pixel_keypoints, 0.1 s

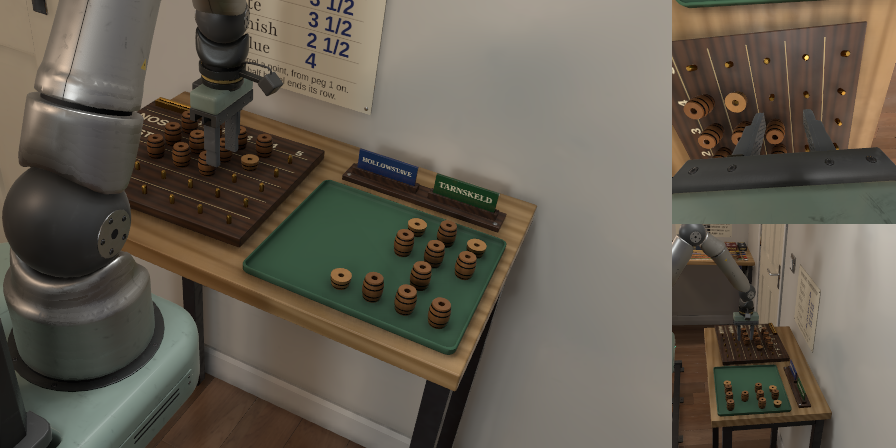R -183 -118 1113, -10 80 59, -40 51 -76, 46. Base. Camera 1526, 9 -80 -59

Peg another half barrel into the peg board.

R408305471417396473396424472 B500500500
